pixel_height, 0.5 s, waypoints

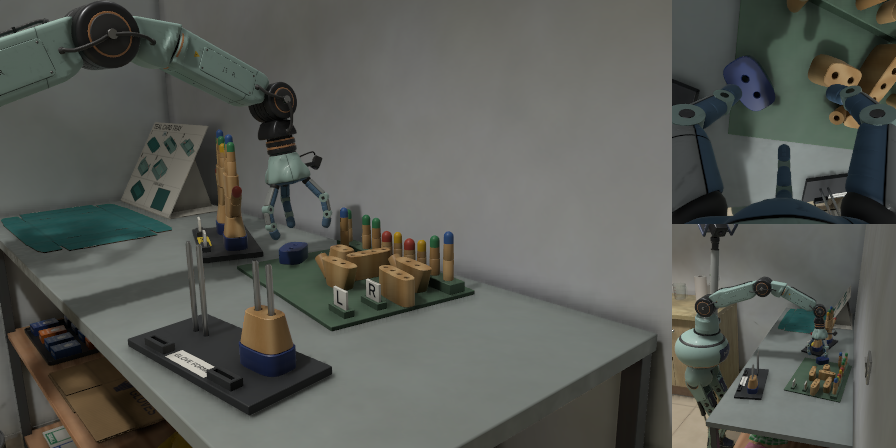R -89 278 1211, 15 99 -5, 29 -9 -95, 104, tips 0 -60 147, 52 30 147, -52 30 147. Base. Camera 372, -1 22 97, 100 3 0

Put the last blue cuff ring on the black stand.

R300229075501504498499t500500500i500500500m500500500 B500500500
